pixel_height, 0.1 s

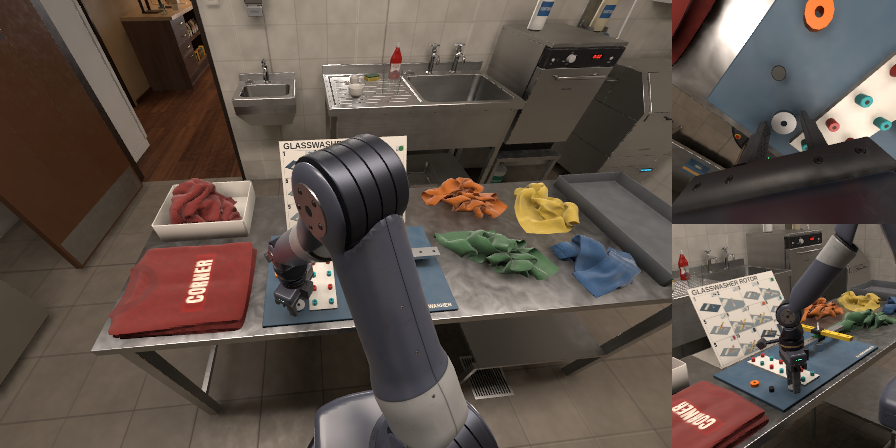R -100 678 374, 0 100 0, 41 0 91, 44. Base. Head -6 45. Camera 705, 0 71 71, 100 0 0

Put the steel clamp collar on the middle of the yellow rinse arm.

R298303027500500501461 B500500500
